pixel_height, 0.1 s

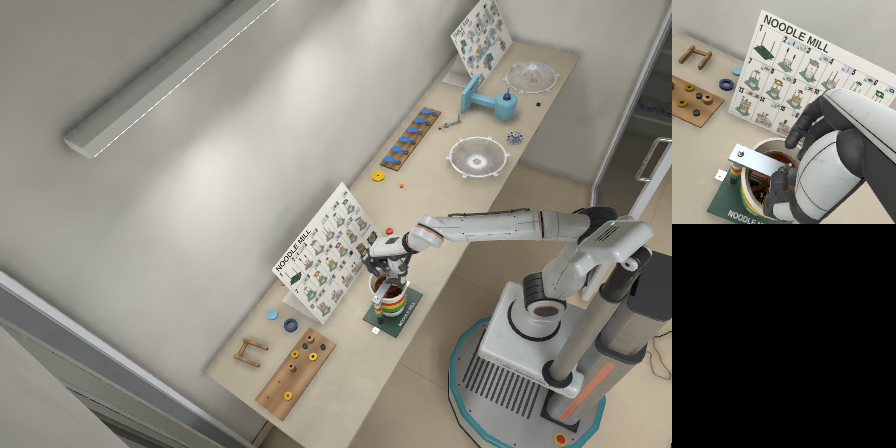R -50 1319 738, -8 97 -23, -81 7 59, 22, tips 24 37 155, 24 97 156, 9 62 105, -14 57 94, -31 55 84. Base. Camera 1527, -13 80 59, 99 16 0

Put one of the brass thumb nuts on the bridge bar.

R374285214502501499497t500501500i500498500m500500499r501500500l500500500
